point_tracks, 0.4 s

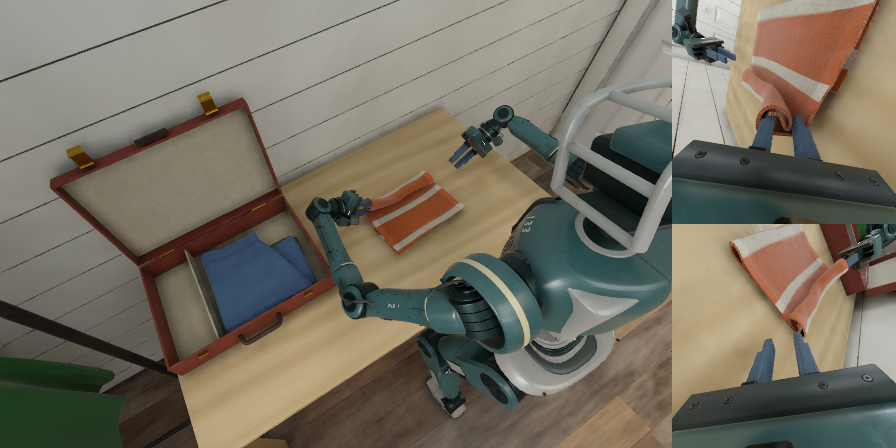R 420 -217 1223, -67 67 32, -70 -42 -58, 27. L 109 -55 1156, 77 -7 63, -34 79 51, 24. Base. Camera 1006, -9 -54 -84
0: (481.7, 135.8, 1.185)
1: (457.7, 164.9, 1.237)
2: (451.0, 157.9, 1.210)
10: (340.1, 208.0, 1.080)
11: (365.1, 211.7, 1.167)
12: (370.3, 200.9, 1.144)
base: (0.000, 0.000, 0.000)

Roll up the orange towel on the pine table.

0: (481.5, 135.2, 1.182)
1: (459.3, 166.1, 1.222)
2: (449.0, 155.9, 1.218)
